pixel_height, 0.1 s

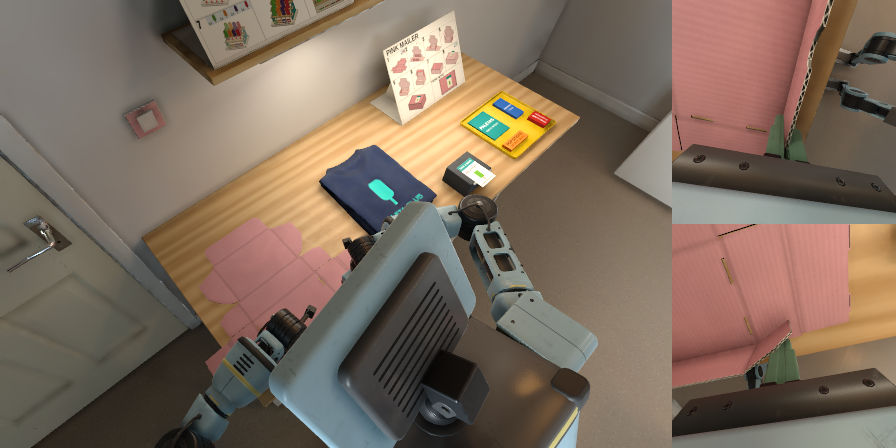R 70 1027 439, -1 100 1, 75 0 66, 0. L -114 1057 259, -1 100 0, 66 0 -75, 3. Base. Camera 1090, 0 84 54, 100 0 0

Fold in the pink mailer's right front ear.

R347283063500500500501 L294352031499500499497 B500500500
